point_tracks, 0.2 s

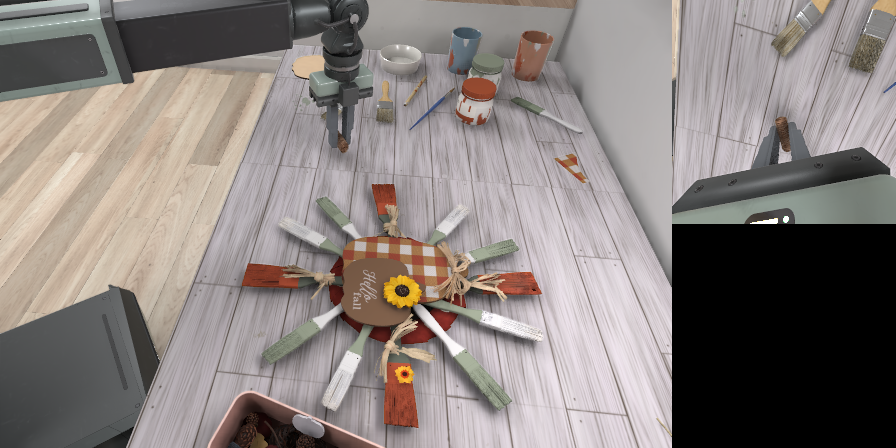R 7 -173 941, -2 70 71, 92 -26 29, 17. Camera 1350, 2 -70 -72
0: (340.3, 83.7, 0.855)
1: (330.0, 139.7, 0.935)
2: (347.0, 135.9, 0.946)

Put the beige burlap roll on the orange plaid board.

0: (340.7, 69.2, 0.835)
1: (330.8, 127.7, 0.915)
2: (347.0, 124.1, 0.925)
